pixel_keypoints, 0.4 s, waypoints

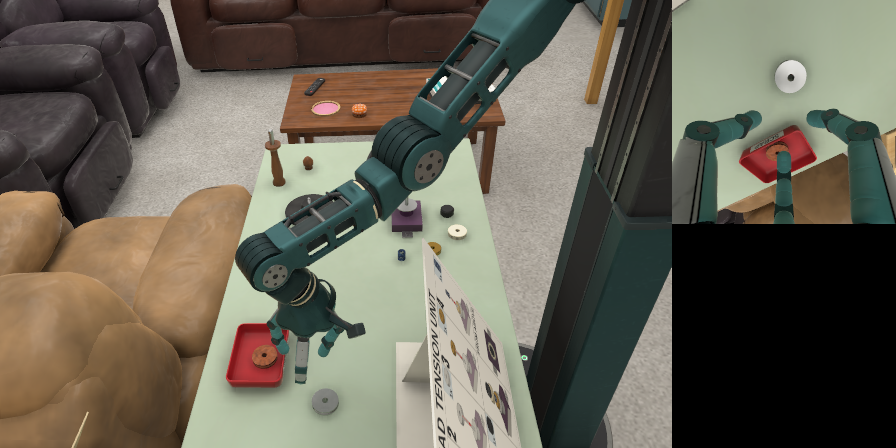R -56 224 930, -8 81 58, -88 22 -43, 59, tips 0 -38 153, 33 19 153, -33 19 153. Base. Camera 844, -7 -76 -65

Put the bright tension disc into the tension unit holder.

R479651479502726467454709516t500500500i500500500m500500500 B500500500
